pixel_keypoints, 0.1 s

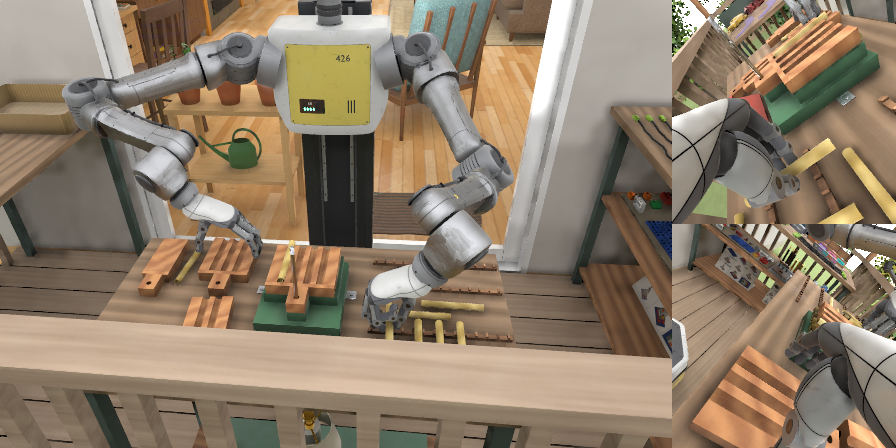R -242 52 1166, 7 82 57, 99 1 -13, 104, tips 8 -16 130, 25 118 132, 6 118 132, -11 119 128. L 98 183 957, 3 82 57, 99 4 -11, 9, tips 16 -37 134, 26 -62 135, 7 -62 136, -11 -44 65. Base. Camera 1574, -3 -82 -57

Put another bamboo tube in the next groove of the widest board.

R383466500t500500500i500500500m500500500r500500500 L538535523540609523531608522t501488497i499505499m499506497r500499497 B500500500
